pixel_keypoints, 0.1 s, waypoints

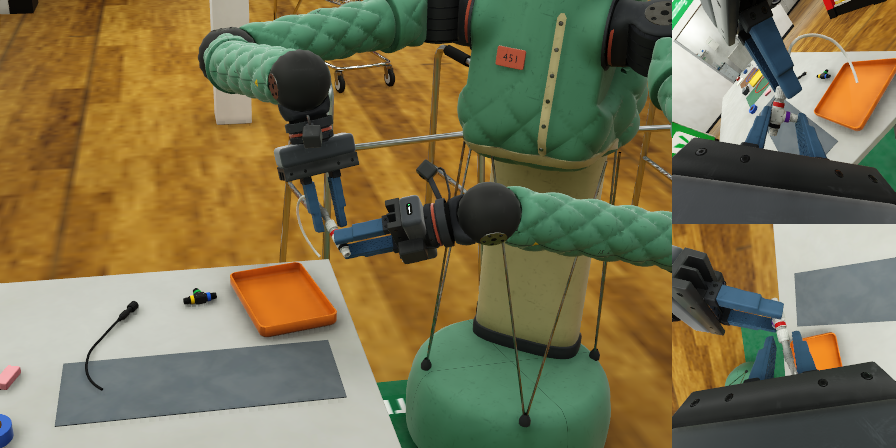R -9 -4 1352, 20 97 16, -94 24 -24, 24. L 16 28 1335, -95 21 23, 30 48 82, 35. Camera 785, 1 -90 -43

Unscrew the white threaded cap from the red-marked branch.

R441402503504483493482509511 L589500500512532490508522511
